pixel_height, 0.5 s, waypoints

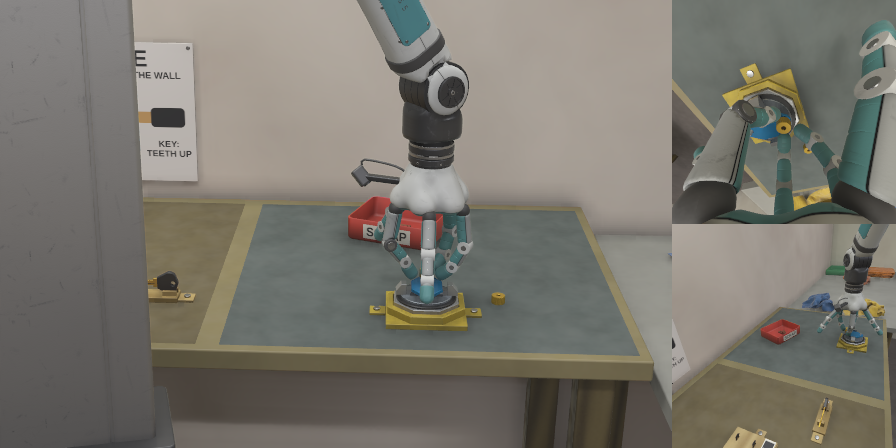R 127 590 1398, 0 100 0, 97 0 23, 25, tips 0 -20 146, 108 -35 133, 12 17 146, -11 16 146, -106 -34 136. Camera 647, 0 35 94, 100 -1 0

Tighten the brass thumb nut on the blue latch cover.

R426267057500380500499t500500500i504498497m500500500r499500500l495499496
